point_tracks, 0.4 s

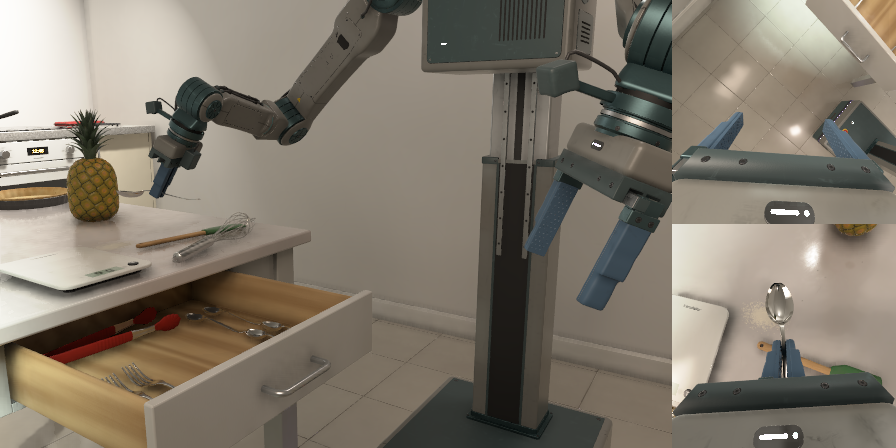R -363 -68 1190, -48 83 30, 26 -19 95, 6. L 205 36 525, -35 89 28, -5 -31 95, 110. Camera 1047, -1 -98 -21
0: (180.7, 138.7, 1.155)
1: (153.7, 190.7, 1.178)
2: (160.7, 188.9, 1.203)
10: (628.7, 138.9, 0.491)
11: (536.3, 239.1, 0.586)
12: (597.5, 294.6, 0.463)

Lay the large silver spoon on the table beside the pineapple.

0: (162.4, 145.8, 1.243)
1: (140.7, 193.0, 1.280)
2: (146.7, 191.5, 1.298)
10: (628.9, 139.1, 0.491)
11: (536.4, 239.2, 0.586)
12: (597.7, 294.7, 0.463)
